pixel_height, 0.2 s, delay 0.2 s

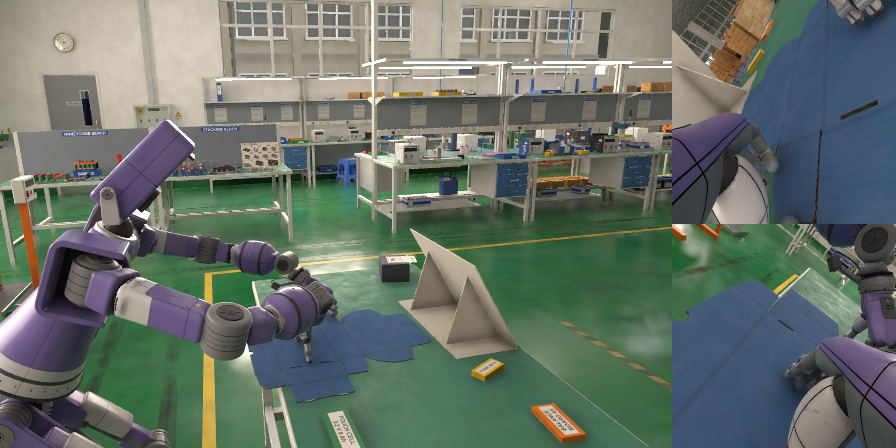R -103 676 1259, 0 100 3, -29 -3 96, 96, tips 16 -11 123, 21 106 124, 4 106 126, -13 107 122. L -44 690 1508, 32 93 19, -75 13 65, 29, tips 15 -16 107, 16 -77 107, 6 -44 74, -10 -40 66. Base. Camera 691, 0 24 97, 100 2 0

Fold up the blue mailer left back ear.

R304352001496500500491t498504501i500500500m499496501r500500500 L326312012498501497499t506499499i500500500m500500500r500500499 B500500500
